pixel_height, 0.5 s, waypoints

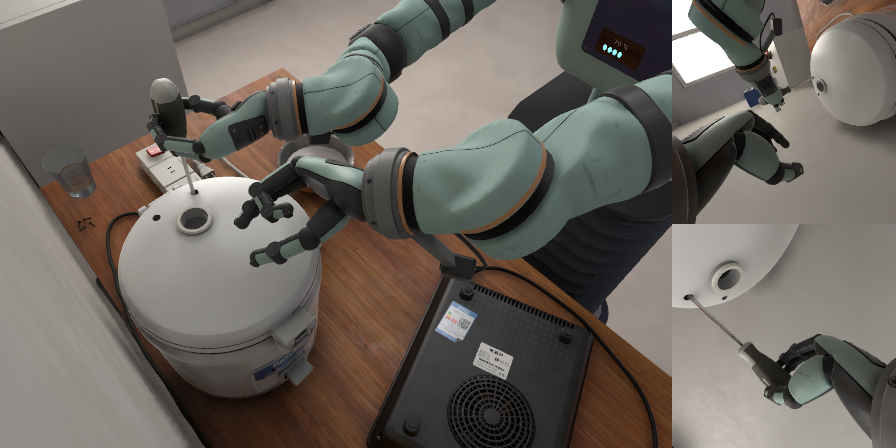R -177 383 431, -85 3 52, -51 9 -85, 23, tips 14 20 104, 21 57 105, 6 56 105. L -66 352 247, -81 47 -36, 41 0 -91, 15, tips 13 -20 104, 13 -59 105, 5 -37 62. Camera 778, 1 80 59, 100 -1 0

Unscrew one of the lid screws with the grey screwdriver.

R177120391502529503485t502519495i498490497m500493498 L254235427500500500499t500500500i500500500m500500500
